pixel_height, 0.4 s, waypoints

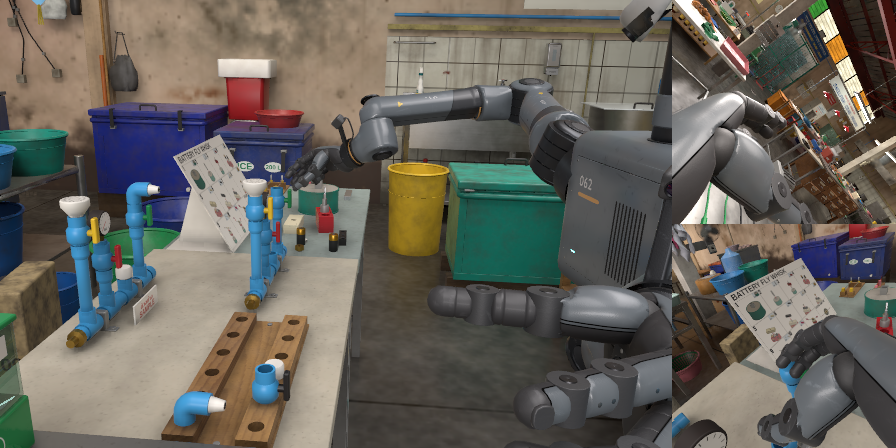R -85 284 1286, -75 64 -13, -22 -6 97, 54, tips 17 12 124, 27 82 125, 6 82 125, -13 40 67. L 74 135 243, -99 -7 -11, -11 -1 99, 96, tips 17 13 122, 29 -106 123, 6 -107 125, -18 -107 121. Base. Camera 479, 1 29 96, 100 -2 0

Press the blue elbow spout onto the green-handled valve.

R294199187499505497499t500499500i500500500m500500500r500500500 L487354344i500500500m500500500 B500500500
